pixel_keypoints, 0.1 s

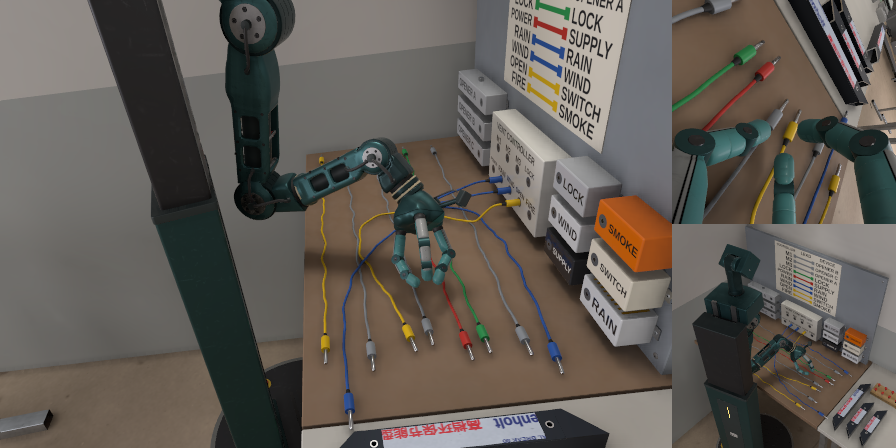R 158 91 837, 6 92 -39, -92 -9 -37, 27, tips 0 -22 152, 19 11 152, -19 11 153. Base. Camera 605, -11 -85 -52

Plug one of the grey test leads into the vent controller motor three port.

R579491507595585507575582509t500500500i500500500m500500500 B500500500
